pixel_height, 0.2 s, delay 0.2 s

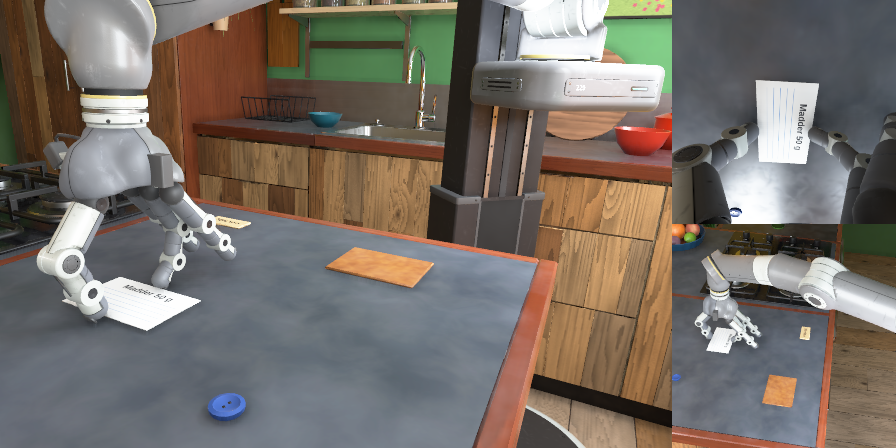R -215 231 492, -1 100 -2, 46 2 89, 64, tips 0 -45 170, 30 125 157, 0 42 171, -30 125 157. Camera 248, 1 29 96, 100 -3 0

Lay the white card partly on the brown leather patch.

R132296007500500500476t500506492i500500500m500490489r500500500
